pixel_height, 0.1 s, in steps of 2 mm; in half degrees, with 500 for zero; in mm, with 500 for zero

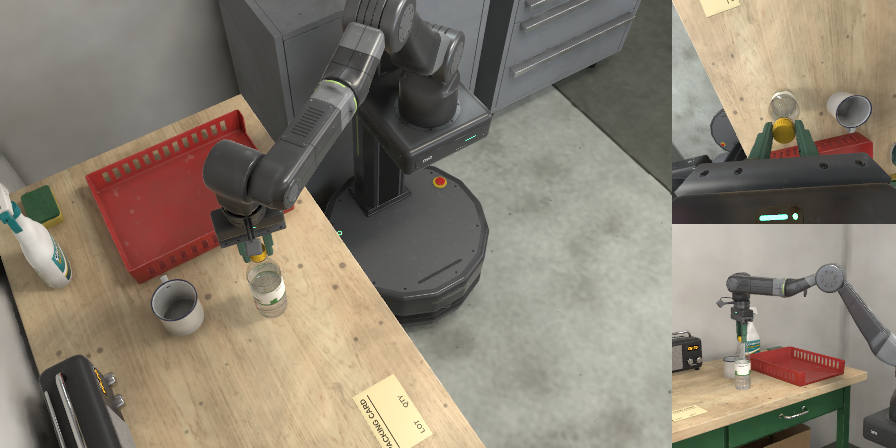R -183 973 593, 0 100 -1, -94 0 -33, 30. Camera 2083, -4 83 55, 100 5 0

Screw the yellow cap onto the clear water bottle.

R256251553501501500490
